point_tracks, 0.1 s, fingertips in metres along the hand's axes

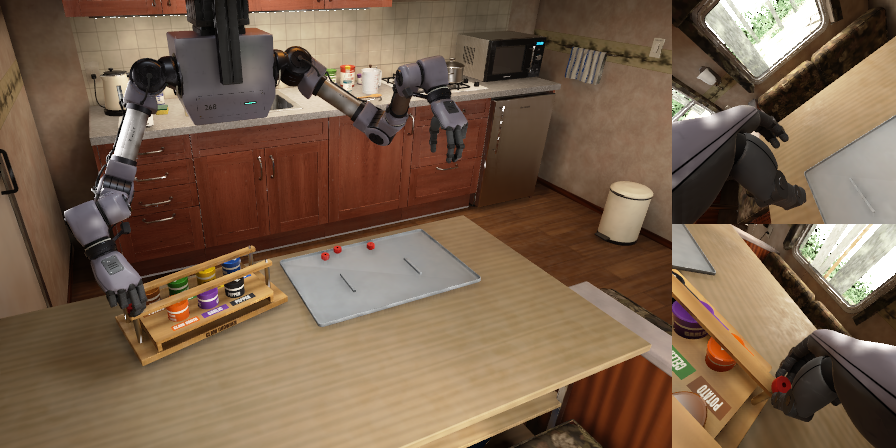R -468 191 1123, -1 88 48, 77 31 -55, 17, tips 14 30 124, 22 62 125, 5 62 124, -11 40 61, -27 38 55. L 290 -194 1321, 0 88 48, -43 -43 79, 66, tips 15 -6 125, 24 -88 125, 5 -87 126, -11 -40 66, -27 -38 59. Base. Camera 1673, 1 -88 -48
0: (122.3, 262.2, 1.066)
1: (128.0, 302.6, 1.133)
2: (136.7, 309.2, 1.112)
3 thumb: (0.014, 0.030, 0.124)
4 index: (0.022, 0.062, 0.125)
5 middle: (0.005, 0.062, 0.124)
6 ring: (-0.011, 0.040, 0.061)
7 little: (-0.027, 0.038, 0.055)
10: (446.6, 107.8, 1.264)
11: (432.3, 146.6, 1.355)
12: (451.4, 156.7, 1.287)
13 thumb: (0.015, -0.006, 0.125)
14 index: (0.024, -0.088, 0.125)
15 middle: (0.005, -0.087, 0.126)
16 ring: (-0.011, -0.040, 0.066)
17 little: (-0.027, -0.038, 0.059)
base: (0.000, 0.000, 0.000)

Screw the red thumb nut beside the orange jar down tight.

0: (122.7, 262.2, 1.066)
1: (132.4, 302.9, 1.132)
2: (133.1, 308.6, 1.114)
3 thumb: (0.019, 0.058, 0.112)
4 index: (0.021, 0.047, 0.119)
5 middle: (0.005, 0.049, 0.118)
6 ring: (-0.011, 0.040, 0.059)
7 little: (-0.027, 0.038, 0.054)
10: (446.7, 107.7, 1.263)
11: (432.4, 146.6, 1.355)
12: (451.5, 156.7, 1.287)
13 thumb: (0.015, -0.006, 0.124)
14 index: (0.025, -0.088, 0.125)
15 middle: (0.005, -0.088, 0.125)
16 ring: (-0.012, -0.040, 0.065)
